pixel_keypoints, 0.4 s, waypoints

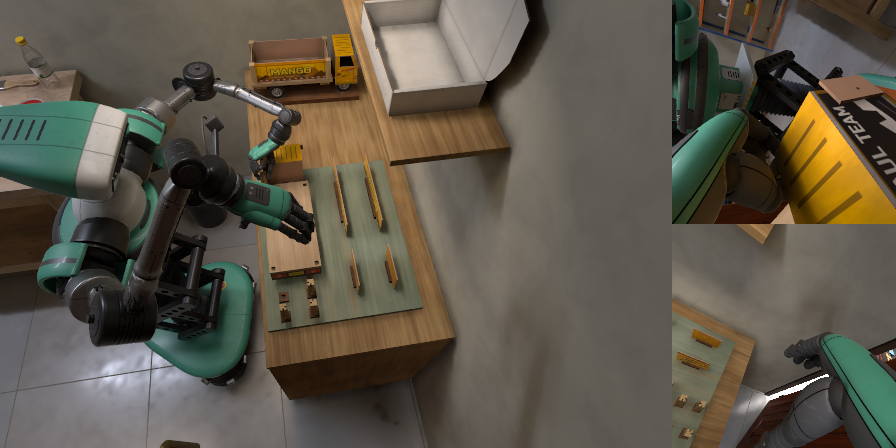R -111 0 746, -2 50 87, 100 2 2, 96, tips 15 -12 123, 21 106 124, 4 106 125, -13 107 122, -28 104 102. L -242 -159 1346, 3 86 50, 99 -8 9, 6, tips 14 -32 124, 15 -62 125, 6 -45 63, -10 -43 56, -22 -42 51. Base. Camera 1275, 2 -50 -87

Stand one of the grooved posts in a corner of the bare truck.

L423374498433426498421427498t500503500i500497500m500500500r500500500l500500501
